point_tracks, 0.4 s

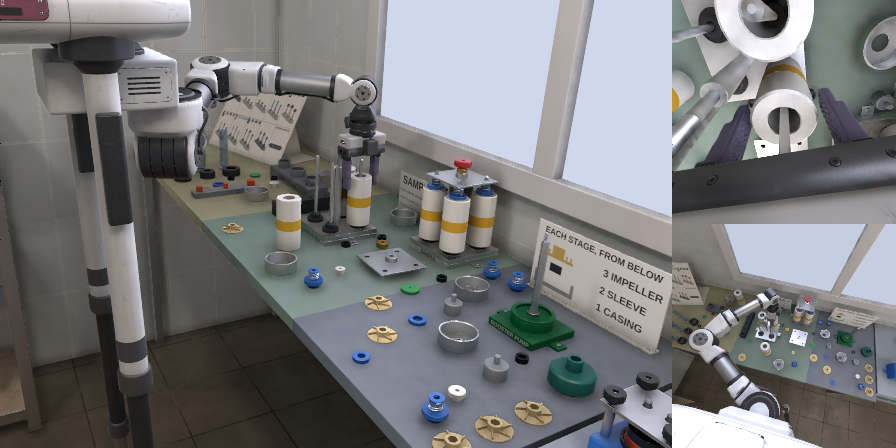R 59 -104 1503, -3 93 37, 83 -18 53, 68. Base. Camera 588, 4 -93 -36
0: (361.3, 133.1, 1.458)
1: (344.2, 183.4, 1.479)
2: (373.2, 178.3, 1.526)
base: (0.000, 0.000, 0.000)

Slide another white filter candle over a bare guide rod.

0: (362.0, 121.5, 1.448)
1: (344.8, 172.3, 1.469)
2: (373.8, 167.6, 1.516)
